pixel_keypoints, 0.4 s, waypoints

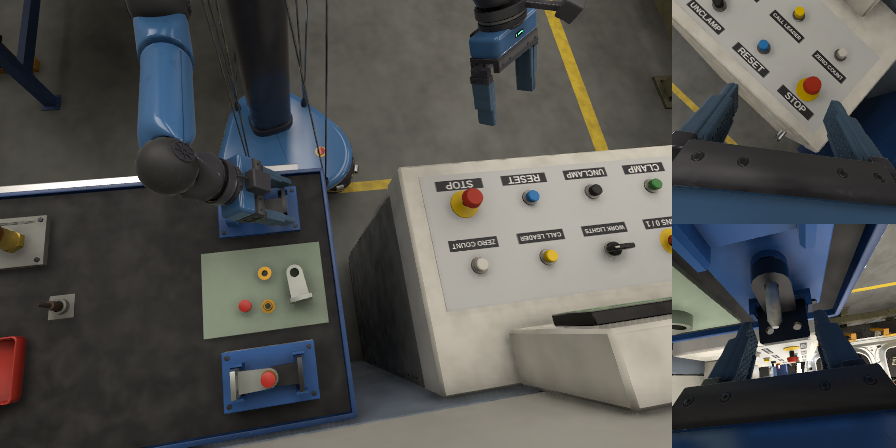R -95 -41 656, 56 15 81, -13 -95 27, 63. L 282 -205 598, 36 68 64, -73 63 -26, 94. Base. Camera 676, 10 -28 -95

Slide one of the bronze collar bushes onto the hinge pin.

R383435450440486464441442447 L664202500 B500500500
